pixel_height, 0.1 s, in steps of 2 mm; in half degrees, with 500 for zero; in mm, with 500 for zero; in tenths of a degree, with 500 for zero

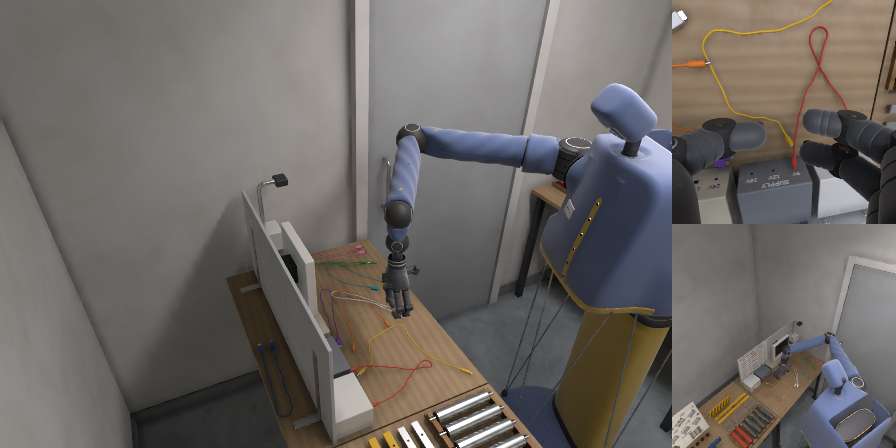R 170 1186 1214, 0 98 -18, 30 -17 -94, 28, tips 0 -26 158, 15 25 160, -15 25 160. Base. Camera 1389, -2 56 83, 100 3 0

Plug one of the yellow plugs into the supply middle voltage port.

R394310101500500499500t500500500i500500500m500500500 B500500500
